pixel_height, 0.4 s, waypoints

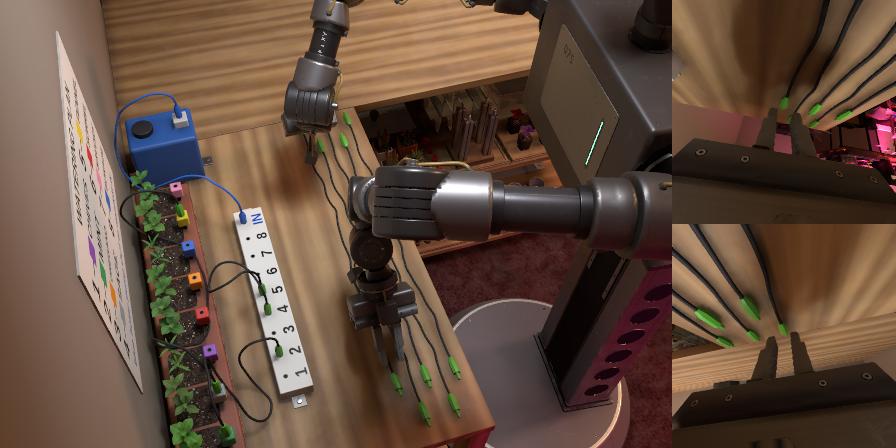R -84 1146 1158, -16 79 60, -96 0 -27, 19. L 85 1143 585, 18 79 -59, 96 -1 29, 19. Camera 1196, -1 79 61, 100 1 0

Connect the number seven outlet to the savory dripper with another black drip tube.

R301127017500500500500 L395376017500501500500
